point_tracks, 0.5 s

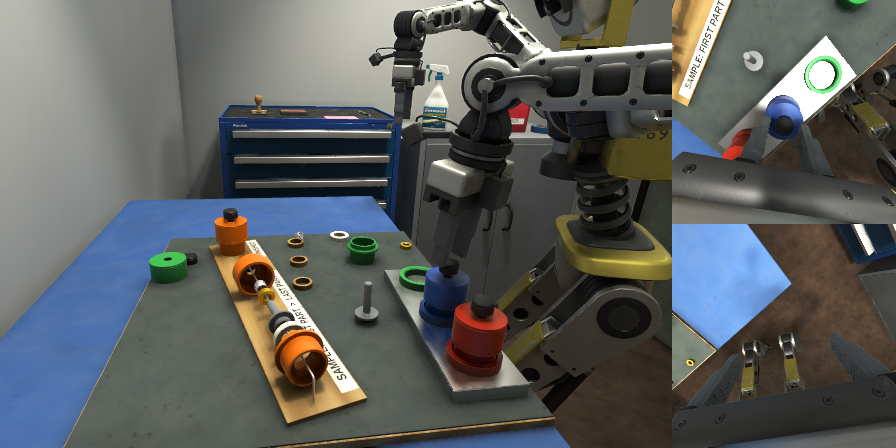R 166 -267 1073, -3 93 35, 31 -33 89, 110. L 147 35 554, -12 89 44, 74 -21 64, 35. Base. Camera 1170, 3 -93 -35
0: (405.8, 64.6, 1.031)
1: (396.9, 118.8, 1.015)
2: (405.7, 113.3, 1.131)
10: (474.2, 161.1, 0.501)
11: (461.4, 244.7, 0.572)
12: (437.0, 255.5, 0.537)
base: (0.000, 0.000, 0.000)

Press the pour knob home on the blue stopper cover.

0: (405.7, 64.7, 1.031)
1: (396.8, 118.8, 1.015)
2: (405.6, 113.3, 1.131)
10: (461.4, 156.6, 0.512)
11: (461.0, 243.6, 0.572)
12: (436.6, 254.5, 0.537)
